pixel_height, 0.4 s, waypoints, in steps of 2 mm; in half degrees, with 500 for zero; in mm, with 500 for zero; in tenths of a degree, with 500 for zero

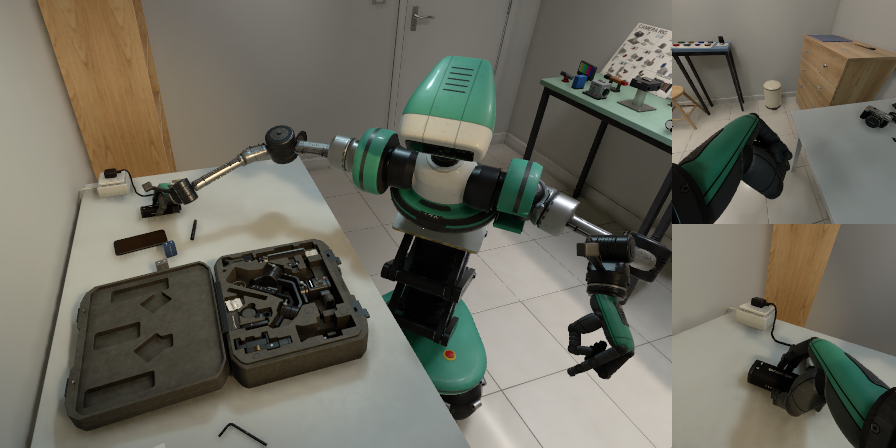R -576 850 1252, -50 86 7, -31 -26 91, 30, tips 15 26 124, 23 71 125, 7 70 124, -10 40 63, -21 39 57. L 418 634 474, -56 79 -24, -40 0 92, 0, tips 21 -44 80, 17 -48 124, 6 -44 74, -10 -41 66, -22 -39 59. Base. Camera 1615, 1 58 81, 100 -2 0

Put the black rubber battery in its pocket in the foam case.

R156203393500500500485t503530489i499482496m499484495r500500496l500500497 L573368491t500500500i500500500m500500500r500500500l500500500 B500500500
